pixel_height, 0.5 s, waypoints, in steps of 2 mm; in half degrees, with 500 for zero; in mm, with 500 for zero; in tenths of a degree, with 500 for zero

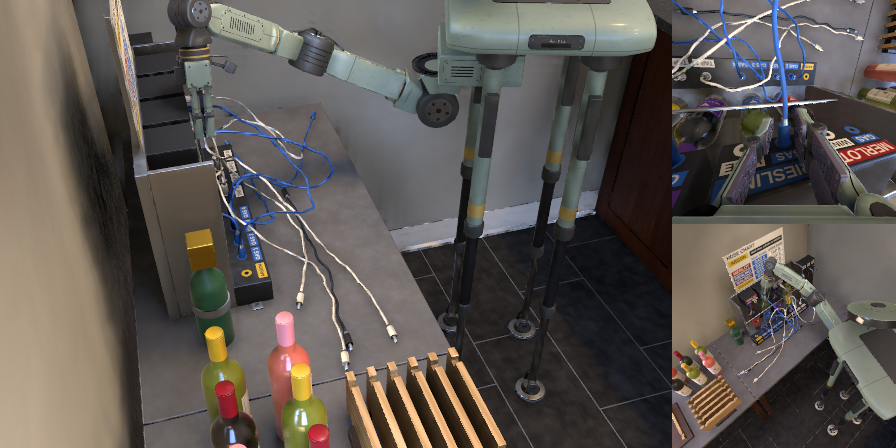R -312 801 1355, 3 95 -32, 28 -31 -91, 27. Base. Camera 1924, -2 62 78, 100 3 0

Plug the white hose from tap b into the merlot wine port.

R222106582501494504504 B500500500
